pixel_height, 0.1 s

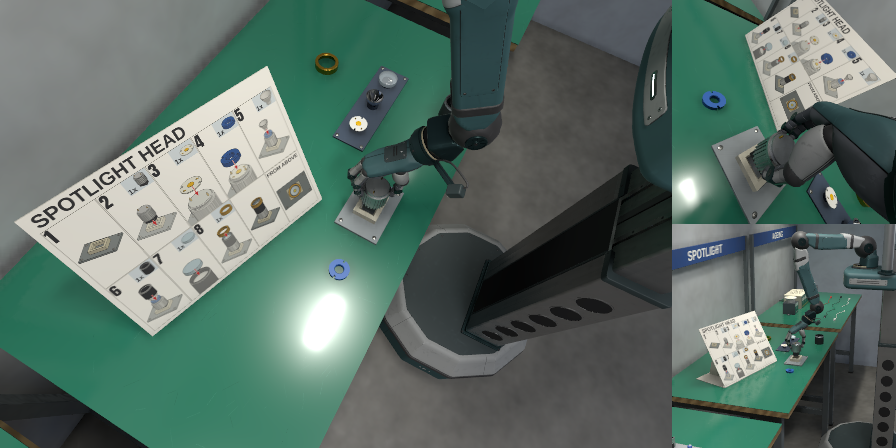R 130 665 364, 0 100 -1, -100 0 9, 47, tips 15 13 124, 24 75 125, 6 75 125. Camera 757, 7 92 40, 100 -8 0

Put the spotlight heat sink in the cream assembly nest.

R374188091501499500485t502516497i499492499m500493498
